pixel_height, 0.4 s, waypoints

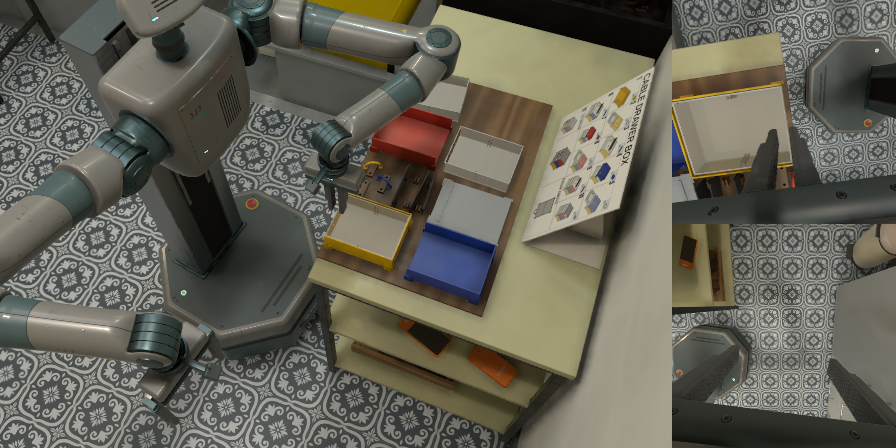R -314 1179 328, 0 100 0, -52 0 -85, 128. L -55 1341 810, 0 100 0, -92 0 39, 17. Base. Camera 1439, -4 87 49, 100 4 0

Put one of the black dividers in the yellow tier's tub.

R194384261500500500500 L393176089500500500498 B500500500
